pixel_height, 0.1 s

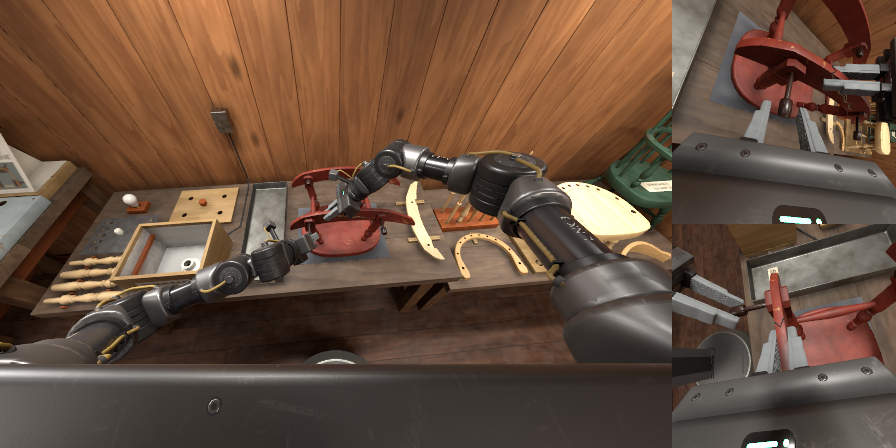R -27 577 462, -64 77 -6, -9 0 100, 12. L -84 597 380, 31 64 70, 86 -50 8, 36. Base. Camera 827, 0 81 59, 100 0 0

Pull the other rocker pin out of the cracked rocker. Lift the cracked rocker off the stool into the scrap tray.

R327214250500500500488 L308238229500500500502 B500500500
